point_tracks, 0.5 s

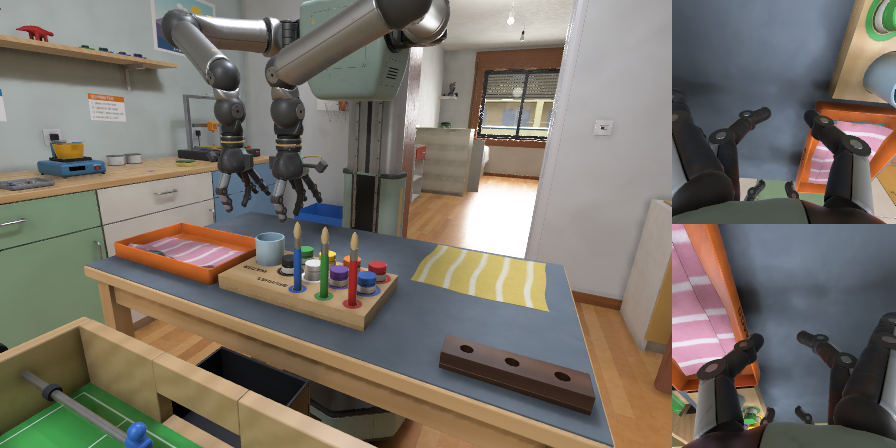R -262 -57 945, 0 95 31, 46 -28 84, 38, tips 0 -33 145, 23 102 130, 0 23 147, -23 101 131. L -110 -30 863, -1 95 31, -45 27 -85, 38, tips 0 33 145, 23 -102 129, 0 -23 146, -23 -101 131. Base. Camera 318, 2 -96 -29
0: (233.2, 156.5, 0.907)
1: (229.3, 204.3, 0.920)
2: (244.4, 199.3, 0.969)
3: (0.000, -0.033, 0.145)
4: (0.023, 0.102, 0.130)
5: (0.000, 0.023, 0.147)
6: (-0.023, 0.101, 0.131)
10: (288.4, 161.2, 0.825)
11: (283.0, 213.6, 0.838)
12: (296.3, 207.8, 0.887)
13: (0.000, 0.033, 0.145)
14: (0.023, -0.102, 0.129)
15: (0.000, -0.023, 0.146)
16: (-0.023, -0.101, 0.131)
base: (0.000, 0.000, 0.000)

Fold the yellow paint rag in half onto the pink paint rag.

0: (267.2, 162.7, 0.897)
1: (265.5, 210.5, 0.919)
2: (277.4, 204.6, 0.962)
3: (0.000, -0.026, 0.145)
4: (0.023, 0.103, 0.129)
5: (0.000, 0.023, 0.146)
6: (-0.023, 0.102, 0.129)
10: (329.4, 168.0, 0.816)
11: (325.6, 220.2, 0.838)
12: (335.4, 213.5, 0.881)
13: (0.000, 0.025, 0.145)
14: (0.023, -0.103, 0.129)
16: (-0.023, -0.103, 0.129)
